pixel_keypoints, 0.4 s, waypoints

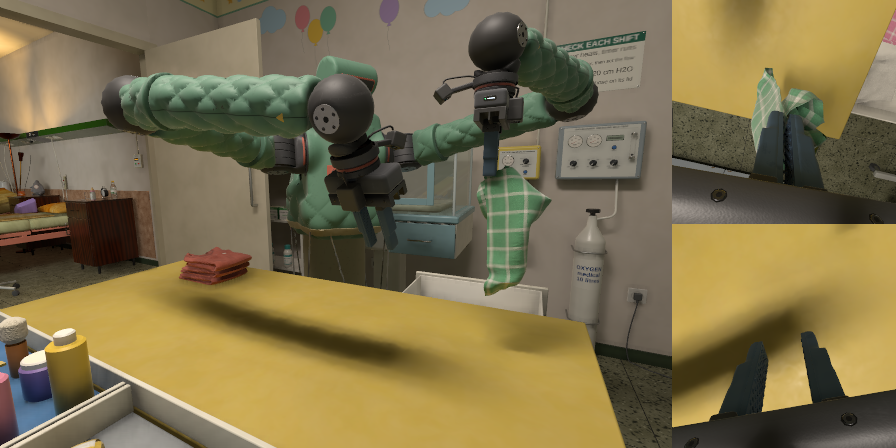R 71 24 542, 31 85 43, 75 6 -66, 30. L 266 -94 588, -1 99 11, 50 -9 86, 4. Base. Camera 1143, -2 -99 -16

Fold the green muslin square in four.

R506426561528514555546520544 L651289503648397509645395501 B500500500
